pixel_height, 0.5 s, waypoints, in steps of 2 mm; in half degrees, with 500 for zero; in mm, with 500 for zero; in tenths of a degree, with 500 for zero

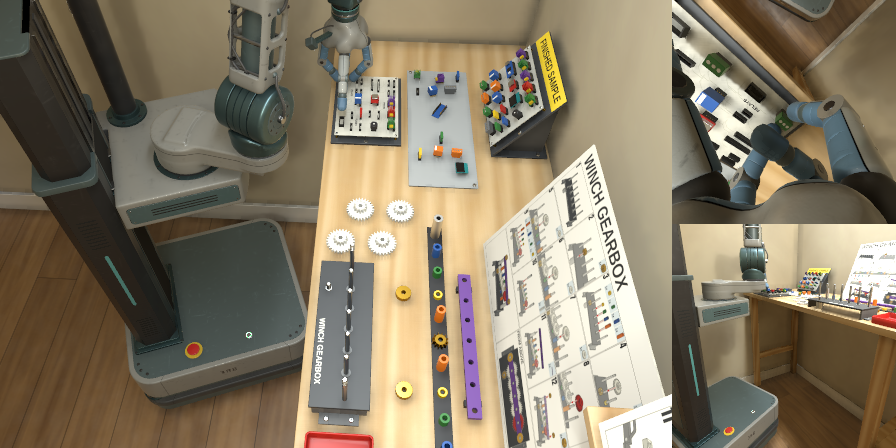R 15 885 1087, 0 100 0, 7 0 100, 84, tips 0 -126 136, 18 0 157, 0 -23 109, -18 0 157. Base. Camera 1725, -1 81 59, 100 1 0

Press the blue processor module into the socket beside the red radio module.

R345064434500500500499t500500500i500500500m500500500r500500500 B500500500
